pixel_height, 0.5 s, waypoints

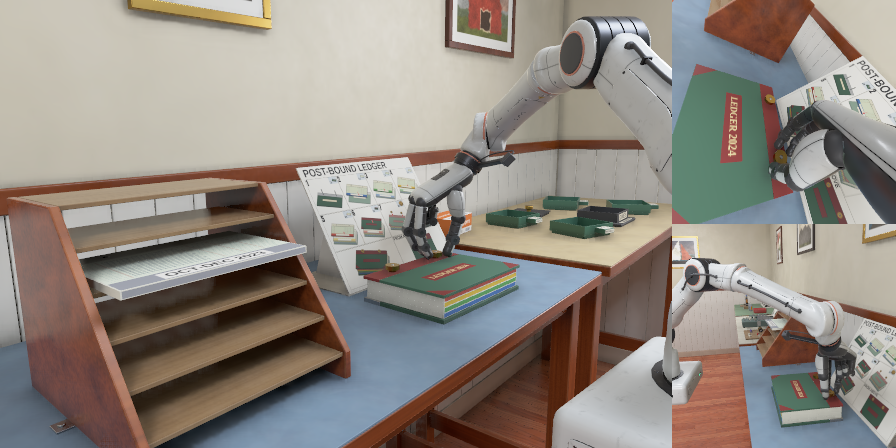R 220 275 1162, 0 100 1, -98 0 -18, 26, tips 26 42 177, 35 89 178, 3 89 178, -14 60 88, -31 58 79. Base. Camera 351, 0 18 98, 100 2 0

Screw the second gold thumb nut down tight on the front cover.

R435248076500500500507t495499500i499503500m506504500r500499505l501498505 B500500500
